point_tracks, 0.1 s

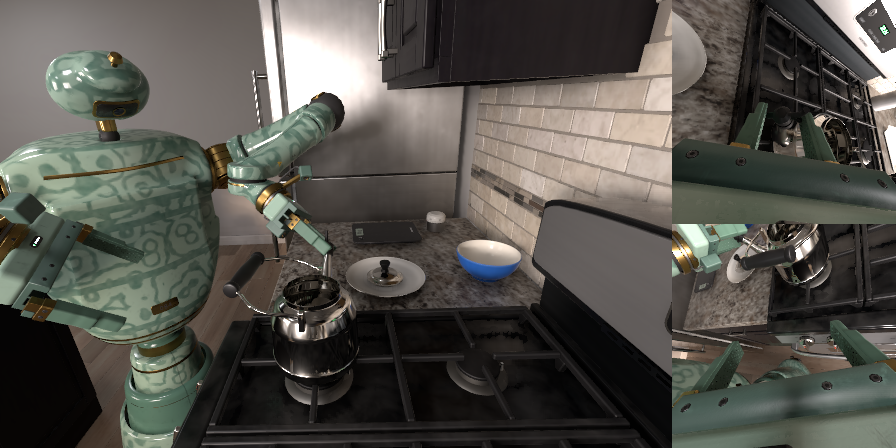R -289 84 447, 67 45 59, 25 61 -75, 110. L -18 44 607, 74 64 -19, -17 -10 -98, 42. Camera 1362, -5 -93 -36
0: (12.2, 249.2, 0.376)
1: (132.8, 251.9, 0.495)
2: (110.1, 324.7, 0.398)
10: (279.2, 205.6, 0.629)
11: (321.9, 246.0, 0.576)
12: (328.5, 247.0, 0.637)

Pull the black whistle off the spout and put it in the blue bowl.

0: (11.4, 249.8, 0.376)
1: (132.3, 252.3, 0.495)
2: (109.4, 325.4, 0.398)
10: (279.5, 201.6, 0.633)
11: (321.9, 240.3, 0.579)
12: (327.4, 243.6, 0.630)
